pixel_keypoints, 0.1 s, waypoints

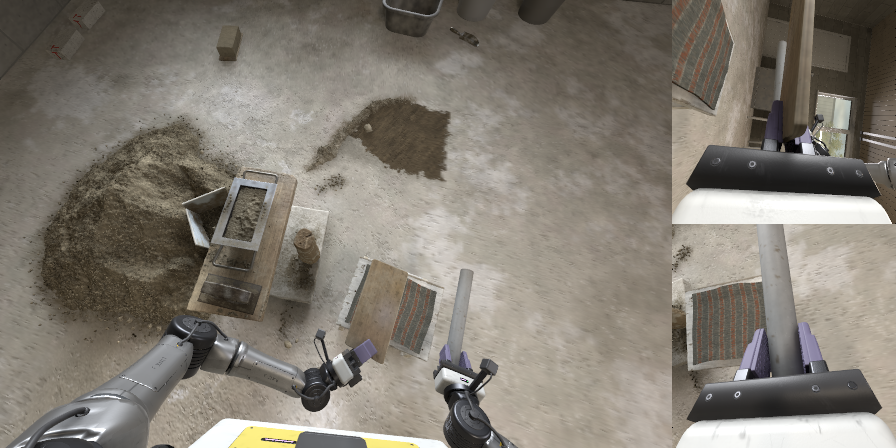R 306 345 673, 26 -38 89, 93 33 -13, 35. L 89 331 690, 84 -51 20, 0 -36 -93, 8. Base. Head 5 69. Camera 1145, 0 -36 -93

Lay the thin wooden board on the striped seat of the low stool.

R624764499612693495620698502 L495719565531681569529680556 B500500500 E499500
